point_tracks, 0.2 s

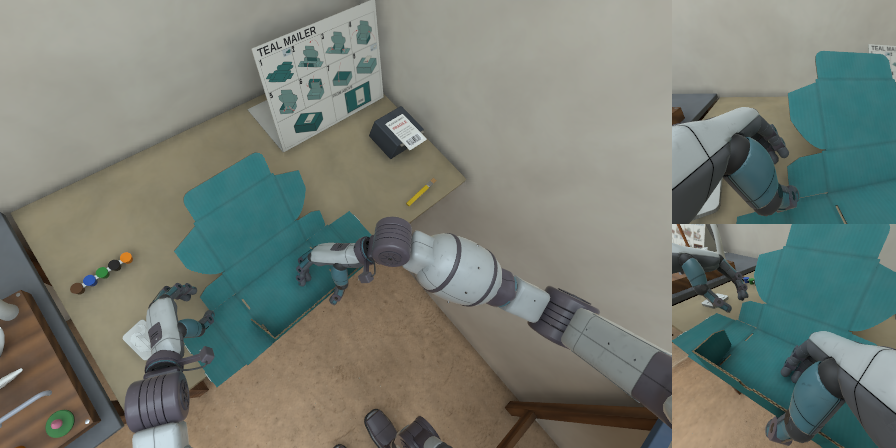R -43 161 934, -25 77 58, -83 -49 29, 70, tips 21 12 154, 30 103 154, 6 103 154. L -316 185 846, 21 -7 97, 69 72 -10, 47, tips 22 -24 153, 30 -92 155, 6 -92 154. Base. Camera 950, 16 -40 -90
0: (329.7, 252.5, 0.863)
1: (332.9, 296.7, 0.921)
2: (303.8, 277.6, 0.946)
3: (0.021, 0.012, 0.154)
4: (0.030, 0.103, 0.154)
5: (0.006, 0.103, 0.154)
10: (161.7, 320.9, 0.729)
11: (206.3, 314.7, 0.843)
12: (187.3, 293.0, 0.849)
13: (0.022, -0.024, 0.153)
14: (0.030, -0.092, 0.155)
15: (0.006, -0.092, 0.154)
base: (0.000, 0.000, 0.000)

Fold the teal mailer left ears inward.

0: (327.6, 253.7, 0.881)
1: (334.2, 299.2, 0.932)
2: (301.8, 278.5, 0.965)
3: (0.021, 0.014, 0.154)
4: (0.030, 0.104, 0.154)
5: (0.001, 0.128, 0.156)
10: (176.3, 315.9, 0.759)
11: (217.2, 310.5, 0.873)
12: (198.6, 289.8, 0.880)
